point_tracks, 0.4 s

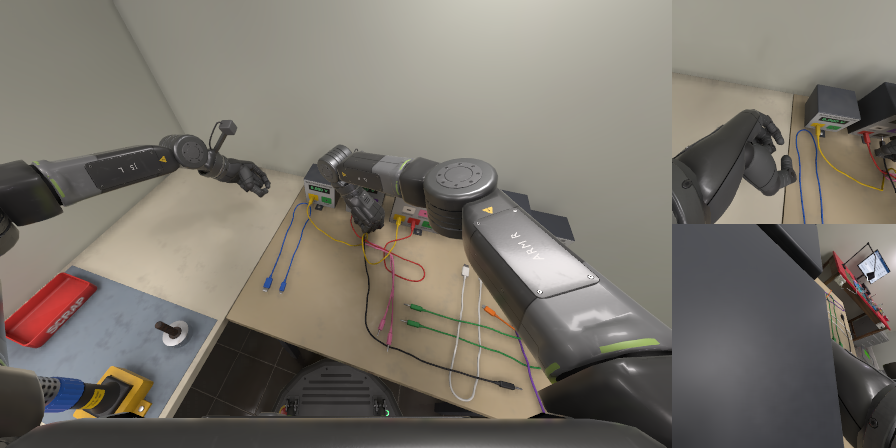R 90 12 707, -5 64 76, 86 41 -29, 0, tips 15 38 107, 19 51 108, 6 45 63, -10 43 56, -22 42 51. L -186 -90 666, 63 63 44, 6 53 -85, 9, tips 18 -30 107, 18 -64 108, 7 -44 75, -10 -40 66, -21 -39 59. Base. Head 0 50. Camera 1383, 0 -61 -79
0: (372.1, 197.8, 0.615)
1: (362.3, 225.8, 0.710)
2: (368.5, 228.6, 0.704)
3: (0.015, 0.038, 0.107)
4: (0.019, 0.051, 0.108)
5: (0.006, 0.045, 0.063)
6: (-0.010, 0.043, 0.056)
7: (-0.022, 0.042, 0.051)
10: (232.5, 158.2, 0.612)
11: (267.2, 193.0, 0.653)
12: (269.0, 188.6, 0.678)
13: (0.018, -0.030, 0.107)
14: (0.018, -0.064, 0.108)
15: (0.007, -0.044, 0.075)
16: (-0.010, -0.040, 0.066)
17: (-0.021, -0.039, 0.059)
base: (0.000, 0.000, 0.000)
head: (0.001, 0.873)

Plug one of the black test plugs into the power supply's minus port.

0: (372.5, 195.3, 0.617)
1: (362.7, 223.5, 0.712)
2: (368.8, 226.3, 0.706)
3: (0.018, 0.046, 0.103)
4: (0.021, 0.044, 0.103)
7: (-0.021, 0.042, 0.052)
10: (232.5, 158.4, 0.613)
11: (267.1, 193.1, 0.654)
12: (269.0, 188.8, 0.678)
17: (-0.021, -0.040, 0.059)
